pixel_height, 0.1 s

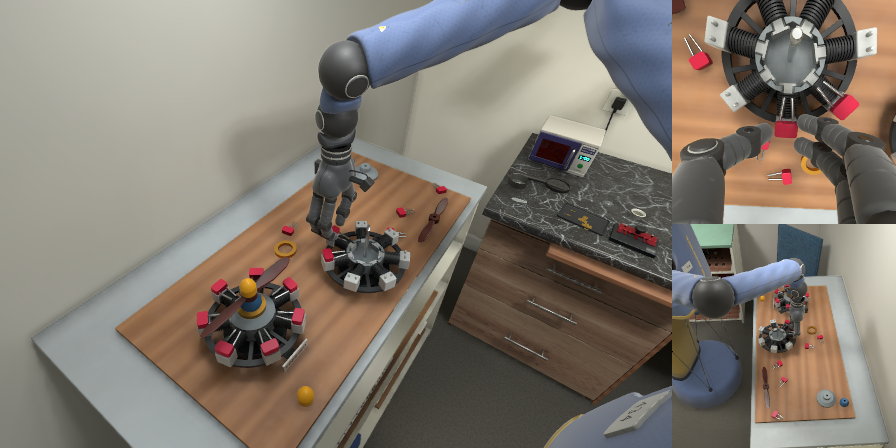R 17 571 640, 1 100 -1, -57 0 -82, 27, tips 0 -25 176, 15 25 178, -15 24 178. Base. Camera 672, 3 66 75, 100 -4 0

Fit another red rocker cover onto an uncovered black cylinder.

R328217115500502500521t500489500i500511500m500511500 B500500500
